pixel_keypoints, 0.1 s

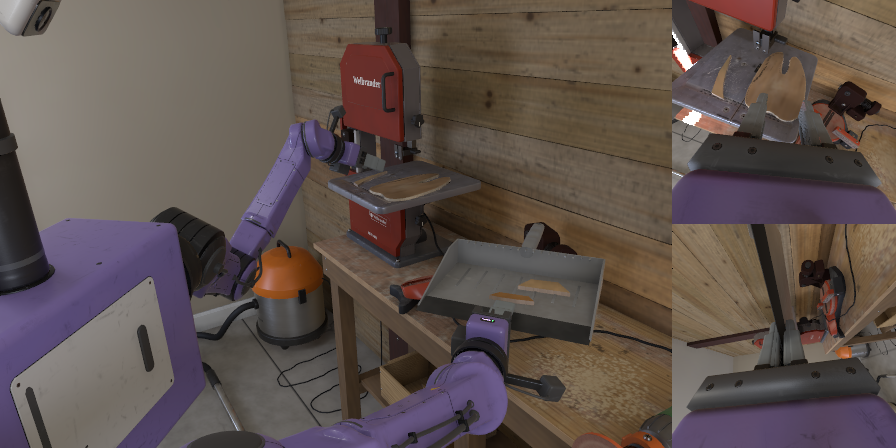R 247 132 826, 46 -34 82, 5 93 36, 8. L 86 -146 1350, 71 17 68, 65 22 -73, 45. Camera 714, -7 -93 -37

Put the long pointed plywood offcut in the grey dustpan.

R646697500666622501665640498 L487390535526409546508405536
